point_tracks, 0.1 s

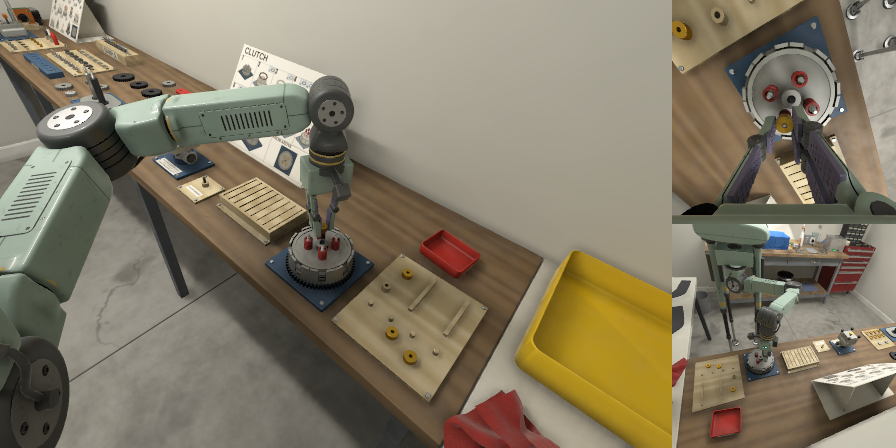R -27 -3 672, -8 75 66, -92 20 -33, 19. Base. Camera 547, 8 -75 -66
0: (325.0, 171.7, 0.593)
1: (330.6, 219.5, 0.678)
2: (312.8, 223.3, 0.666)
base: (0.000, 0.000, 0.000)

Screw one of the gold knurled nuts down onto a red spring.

0: (325.0, 171.7, 0.593)
1: (332.9, 219.0, 0.680)
2: (310.4, 223.9, 0.664)
